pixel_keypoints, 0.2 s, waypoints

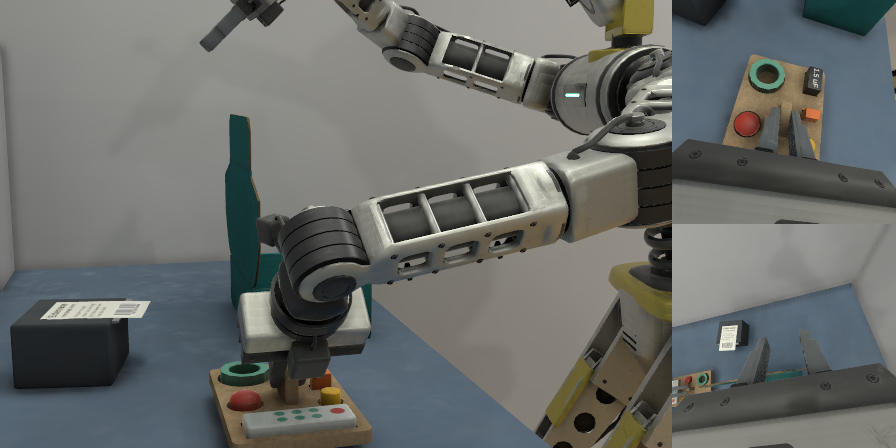R -190 -276 1224, -69 72 -6, -24 -15 96, 39. L -48 147 801, -18 59 79, 97 -4 26, 13. Base. Camera 329, 0 -99 -16

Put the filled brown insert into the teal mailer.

R429146500 L486582511475676508456679512 B500500500
